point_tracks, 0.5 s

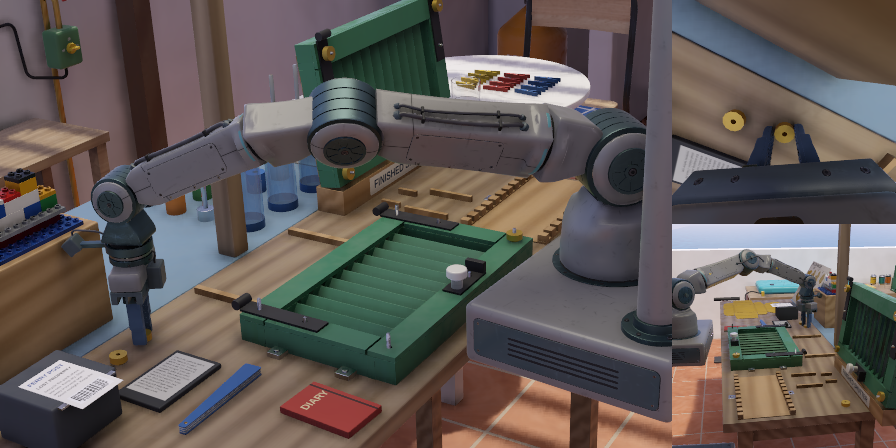R -294 162 1696, 6 92 40, 5 -40 91, 28. Base. Camera 1608, -6 -91 -40
0: (130.5, 258.3, 1.649)
1: (137.7, 337.7, 1.675)
2: (144.3, 322.1, 1.718)
base: (0.000, 0.000, 0.000)

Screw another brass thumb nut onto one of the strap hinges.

0: (130.5, 249.2, 1.643)
1: (139.9, 324.4, 1.681)
2: (142.3, 318.1, 1.700)
